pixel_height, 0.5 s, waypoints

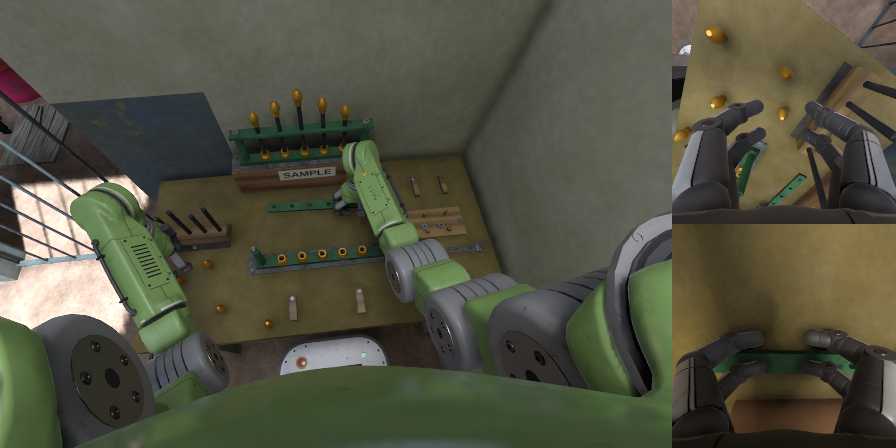R 61 842 456, 1 100 1, -99 1 -10, 40, tips 18 -28 130, 18 28 131, -18 25 130, -18 -29 131. L -390 716 249, 0 100 0, -57 0 82, 46, tips 18 31 147, 18 -31 147, -18 -30 147, -18 30 147. Base. Camera 844, 0 90 43, 100 0 0

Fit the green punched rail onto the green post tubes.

R357215000499500501501t500500500i500500500m500504501r500499501 L175258128500500500499t500501500i500500500m500500500r500500500 B500500500
